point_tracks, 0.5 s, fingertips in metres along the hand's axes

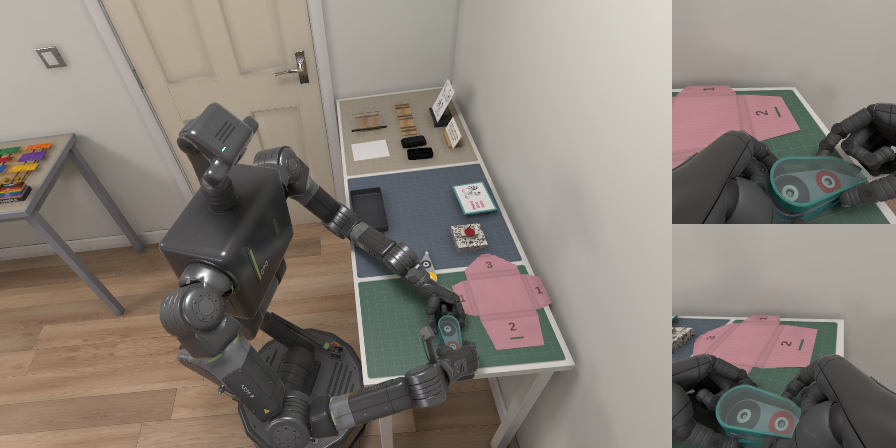R 295 304 1071, 4 -3 100, 99 -11 -4, 19, tips 15 23 124, 15 73 125, 5 40 64, -10 32 70, -21 38 54. L 296 276 1125, 11 99 6, -99 11 5, 31, tips 14 -15 124, 14 -77 125, 6 -45 62, -10 -42 56, -22 -42 51. Base. Camera 1056, -11 -67 -73
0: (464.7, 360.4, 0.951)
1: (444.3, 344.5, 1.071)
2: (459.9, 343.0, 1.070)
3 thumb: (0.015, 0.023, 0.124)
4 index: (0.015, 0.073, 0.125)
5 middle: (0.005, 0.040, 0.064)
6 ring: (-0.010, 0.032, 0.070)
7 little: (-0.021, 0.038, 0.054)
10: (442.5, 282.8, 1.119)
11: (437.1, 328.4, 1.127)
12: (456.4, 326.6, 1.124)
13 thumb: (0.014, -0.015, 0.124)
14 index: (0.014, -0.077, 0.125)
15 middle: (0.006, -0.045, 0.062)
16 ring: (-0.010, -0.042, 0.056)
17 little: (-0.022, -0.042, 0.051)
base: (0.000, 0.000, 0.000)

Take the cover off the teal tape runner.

0: (465.2, 360.6, 0.944)
1: (447.4, 342.3, 1.064)
2: (457.1, 341.3, 1.063)
3 thumb: (0.019, 0.063, 0.107)
4 index: (0.021, 0.032, 0.107)
5 middle: (0.005, 0.040, 0.063)
6 ring: (-0.010, 0.032, 0.071)
10: (442.4, 282.9, 1.118)
11: (440.0, 328.2, 1.126)
12: (453.6, 327.0, 1.124)
13 thumb: (0.019, -0.059, 0.110)
14 index: (0.021, -0.035, 0.109)
15 middle: (0.006, -0.044, 0.063)
16 ring: (-0.010, -0.043, 0.056)
17 little: (-0.021, -0.041, 0.052)
